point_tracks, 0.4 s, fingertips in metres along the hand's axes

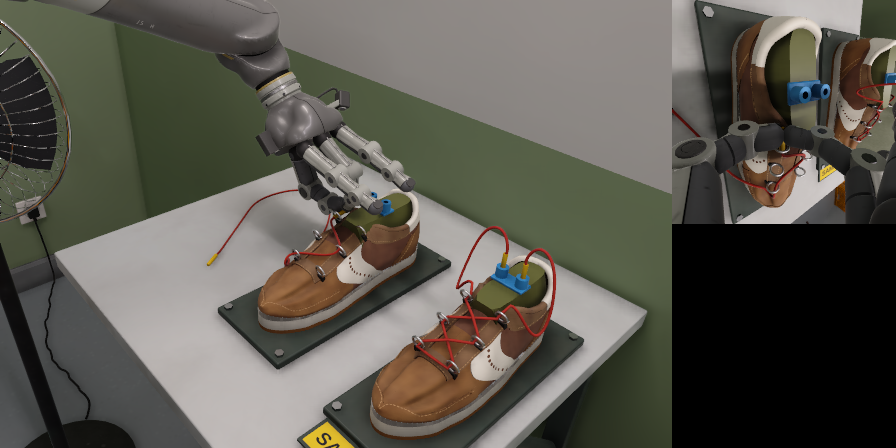R 15 -22 845, 50 85 15, 49 -13 -86, 0, tips 0 -12 158, 30 112 167, 0 9 161, -30 113 167. Camera 551, 3 -84 -54
0: (303.3, 134.6, 0.827)
1: (342.1, 208.9, 0.854)
2: (349.0, 206.8, 0.837)
3 thumb: (0.000, -0.012, 0.158)
4 index: (0.030, 0.112, 0.167)
5 middle: (0.000, 0.009, 0.161)
6 ring: (-0.030, 0.113, 0.167)

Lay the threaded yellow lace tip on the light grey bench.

0: (308.8, 128.0, 0.805)
1: (349.8, 197.1, 0.857)
2: (357.2, 197.5, 0.840)
3 thumb: (0.000, -0.003, 0.153)
4 index: (0.030, 0.108, 0.170)
5 middle: (0.000, -0.006, 0.152)
6 ring: (-0.030, 0.115, 0.165)
